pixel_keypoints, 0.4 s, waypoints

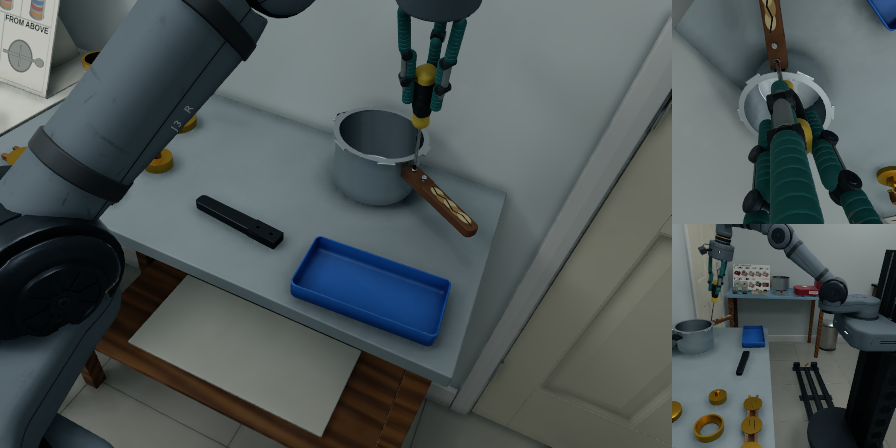R 124 -184 693, 4 57 82, -40 76 -51, 31. Base. Camera 592, 10 -71 -69

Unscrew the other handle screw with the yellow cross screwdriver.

R598185502584297490593309513 B500500500
